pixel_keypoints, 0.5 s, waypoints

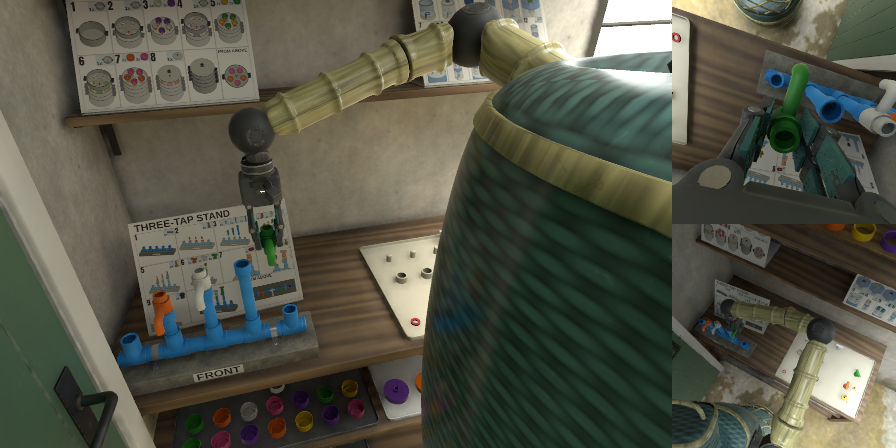R -149 26 817, 4 87 48, -97 15 -19, 33. Base. Camera 722, -4 -87 -48

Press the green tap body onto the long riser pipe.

R391443449406520449396523457 B500500500
